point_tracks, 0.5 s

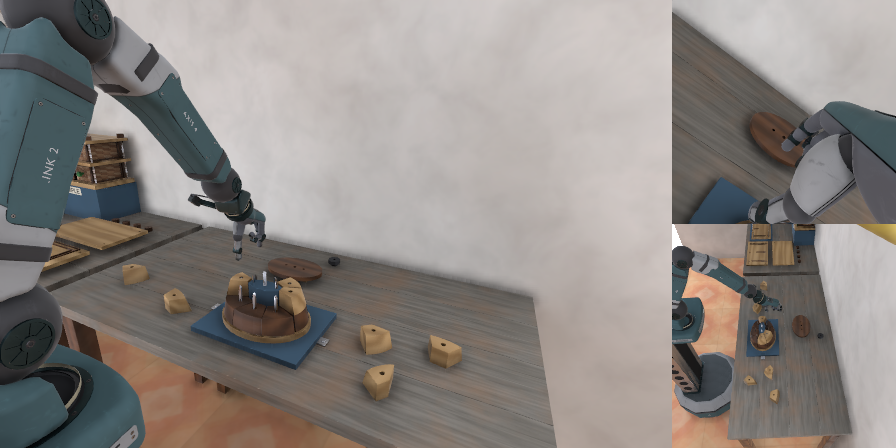R -220 63 888, -13 90 42, 44 -33 83, 44, tips 15 6 124, 15 87 125, 7 43 74. Base. Camera 514, 3 -94 -34
0: (249.9, 204.2, 0.837)
1: (240.4, 252.5, 0.861)
2: (256.7, 242.8, 0.914)
3: (0.015, 0.006, 0.124)
4: (0.015, 0.087, 0.125)
5: (0.007, 0.043, 0.074)
base: (0.000, 0.000, 0.000)

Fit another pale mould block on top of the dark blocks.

0: (210.7, 204.9, 0.902)
1: (207.0, 251.7, 0.917)
2: (218.2, 241.9, 0.976)
4: (0.015, 0.088, 0.125)
